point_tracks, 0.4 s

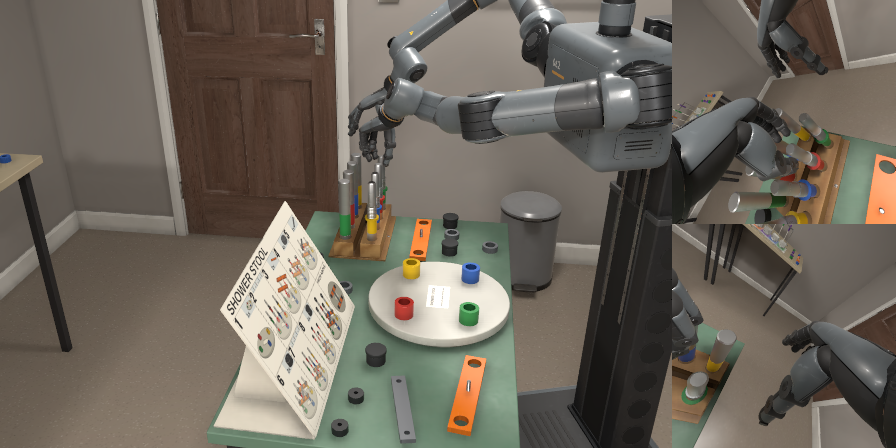R 101 -259 1971, 2 88 47, -93 -15 33, 96, tips 17 -13 122, 29 106 123, 6 107 125, -18 107 121. L 113 -175 1833, 2 89 46, 63 34 -70, 35, tips 17 -21 124, 26 -73 125, 6 -73 125, -13 -40 67. Base. Camera 916, -3 -89 -46
0: (370.8, 90.4, 1.915)
1: (390.4, 133.8, 1.952)
2: (351.6, 129.4, 1.991)
3: (0.017, -0.013, 0.122)
4: (0.029, 0.106, 0.123)
5: (0.006, 0.107, 0.125)
6: (-0.018, 0.107, 0.121)
10: (378.3, 112.9, 1.778)
11: (385.3, 159.6, 1.814)
12: (371.1, 153.8, 1.852)
13: (0.017, -0.021, 0.124)
14: (0.026, -0.073, 0.125)
15: (0.006, -0.073, 0.125)
16: (-0.013, -0.040, 0.067)
base: (0.000, 0.000, 0.000)

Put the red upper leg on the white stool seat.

10: (378.0, 124.1, 1.791)
11: (385.0, 170.3, 1.827)
12: (370.8, 164.3, 1.866)
13: (0.017, -0.020, 0.124)
15: (0.006, -0.074, 0.125)
base: (0.000, 0.000, -0.001)
